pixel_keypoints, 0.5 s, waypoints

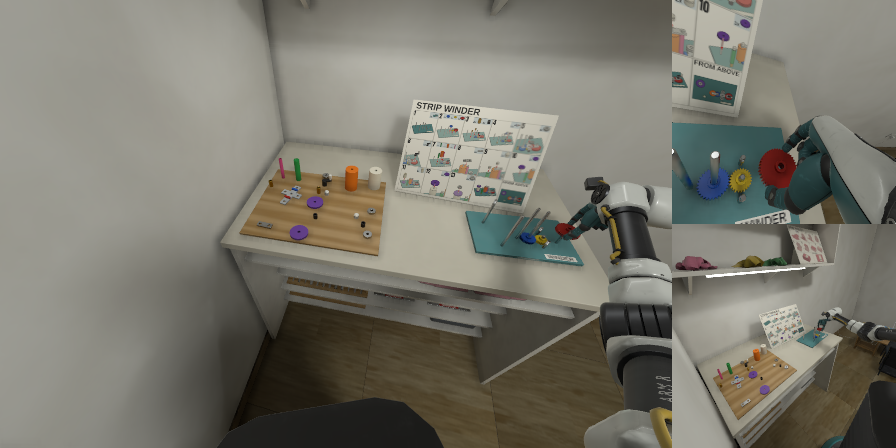R 644 13 716, -16 58 80, 63 -56 53, 33, tips 15 14 124, 15 78 125, 6 45 63, -10 42 56, -22 42 51. Base. Head -8 43. Camera 598, 0 -69 -72

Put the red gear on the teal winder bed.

R772468513728515517730504505t500509499i500491499m500500500r500500500l500500500 B500500500
